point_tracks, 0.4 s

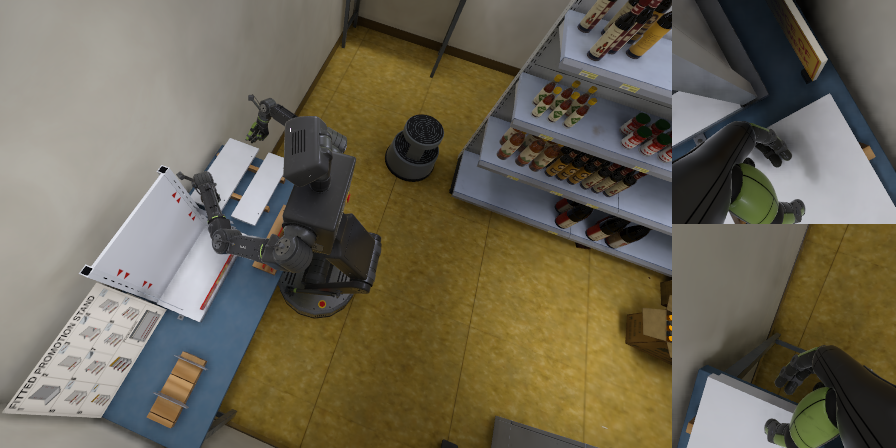R -452 -445 1607, -66 73 17, 13 -11 99, 36, tips 15 21 124, 24 73 125, 7 72 125, -10 40 66, -22 39 59. L -578 -155 1442, -1 -36 93, 31 -89 -34, 46, tips 15 -16 125, 24 -77 126, 6 -77 125, -10 -41 66, -22 -40 59. Base. Camera 1394, 8 -40 -91
0: (263.0, 120.2, 1.587)
1: (246.5, 137.3, 1.579)
2: (250.9, 139.0, 1.635)
3: (0.015, 0.021, 0.124)
4: (0.024, 0.073, 0.125)
5: (0.007, 0.072, 0.125)
6: (-0.010, 0.040, 0.066)
7: (-0.022, 0.039, 0.059)
10: (202.0, 197.1, 1.330)
11: (213.5, 183.5, 1.431)
12: (211.0, 196.5, 1.453)
13: (0.015, -0.016, 0.125)
14: (0.024, -0.077, 0.126)
15: (0.006, -0.077, 0.125)
16: (-0.010, -0.041, 0.066)
17: (-0.022, -0.040, 0.059)
base: (0.000, 0.000, 0.000)

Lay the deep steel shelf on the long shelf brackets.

0: (262.7, 120.2, 1.588)
1: (246.3, 137.3, 1.581)
2: (250.7, 139.1, 1.637)
4: (0.024, 0.072, 0.125)
6: (-0.010, 0.040, 0.067)
7: (-0.021, 0.040, 0.059)
10: (201.8, 197.1, 1.329)
11: (213.4, 183.5, 1.430)
12: (210.8, 196.5, 1.453)
14: (0.024, -0.078, 0.126)
17: (-0.021, -0.040, 0.058)
